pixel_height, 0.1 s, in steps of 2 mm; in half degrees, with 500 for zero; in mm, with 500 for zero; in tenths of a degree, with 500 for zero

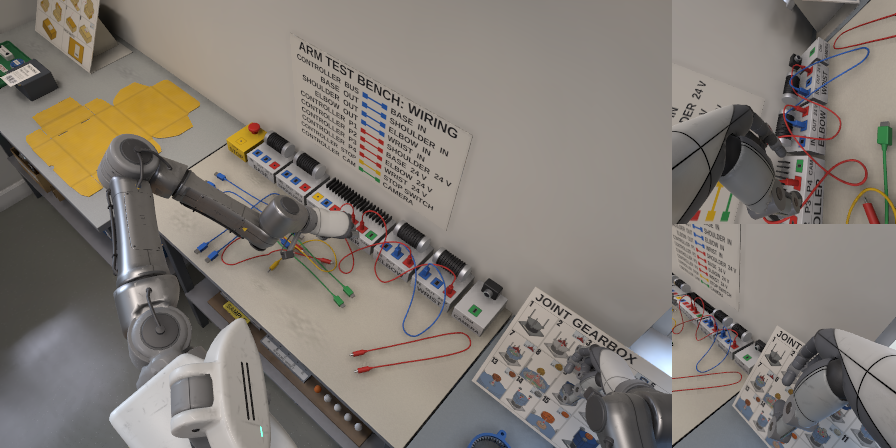R 421 936 361, -32 94 13, 37 0 93, 10, tips 17 32 122, 18 70 124, 7 47 81, -11 43 71. L 14 1113 817, 14 88 45, -99 13 6, 30, tips 13 -19 134, 16 -84 135, 7 -47 81, -11 -43 72. Base. Camera 2058, 0 79 61, 100 0 0

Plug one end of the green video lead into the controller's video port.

R565379561500500500499t500500500i500500500m500500499r500500500 L338239469484490502489t501493500i500511500m500500500r500500500 B500500500
